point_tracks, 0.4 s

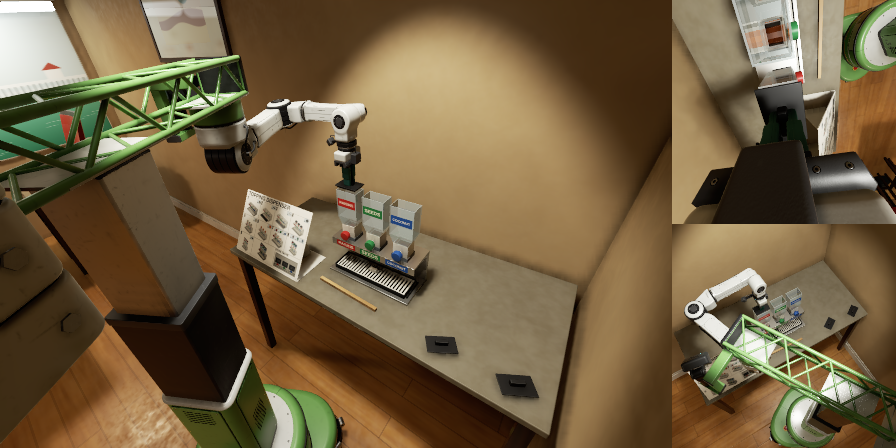R 49 -158 1102, 8 83 56, -62 48 -62, 13. Base. Camera 890, -8 -83 -55
0: (346.2, 148.6, 1.036)
1: (350.9, 178.4, 1.113)
2: (345.6, 181.8, 1.092)
base: (0.000, 0.000, 0.000)

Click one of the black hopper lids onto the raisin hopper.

0: (347.0, 150.9, 1.042)
1: (350.2, 181.1, 1.115)
2: (347.0, 183.2, 1.102)
